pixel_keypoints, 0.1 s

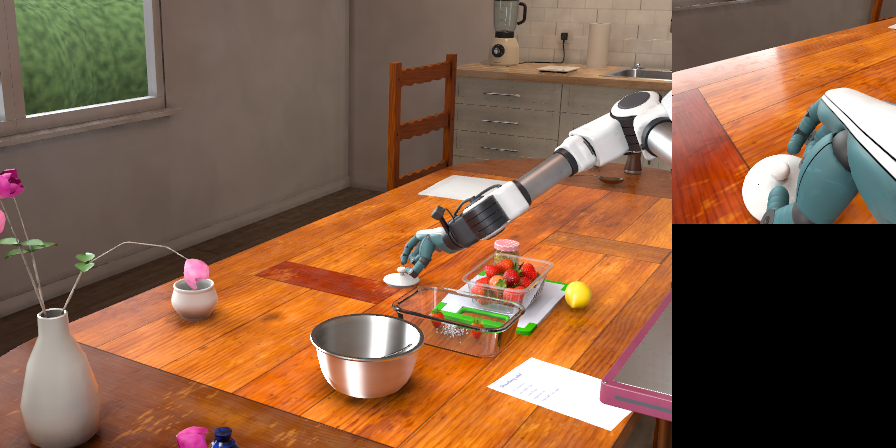R 146 100 1833, -60 77 21, -12 -35 93, 22, tips 17 21 107, 17 72 108, 7 43 74, -10 40 66. Camera 643, 0 -96 -28

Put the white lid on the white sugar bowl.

R597512503t500501500i500499500m500500500r500500500
